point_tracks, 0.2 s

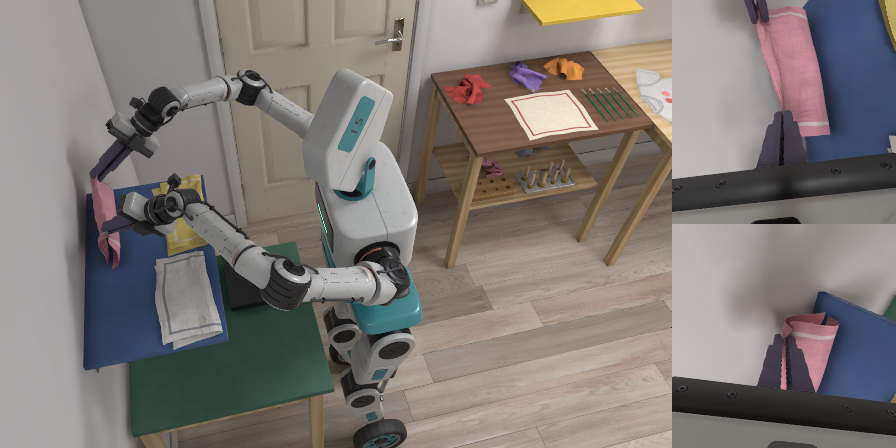R -615 -127 1580, -70 70 14, 56 42 71, 7. L -545 8 1470, -82 21 53, 57 42 71, 2. Base. Camera 2419, 1 -65 -76
0: (127.0, 140.4, 1.563)
1: (92.1, 171.1, 1.571)
2: (100.9, 176.1, 1.590)
10: (140.7, 215.7, 1.406)
11: (111.9, 228.4, 1.477)
12: (104.2, 224.5, 1.462)
base: (0.000, 0.000, 0.000)

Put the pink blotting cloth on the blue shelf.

0: (127.4, 141.1, 1.565)
1: (93.1, 172.2, 1.574)
2: (101.5, 176.9, 1.592)
10: (141.1, 216.5, 1.408)
11: (112.7, 229.3, 1.481)
12: (104.7, 225.3, 1.464)
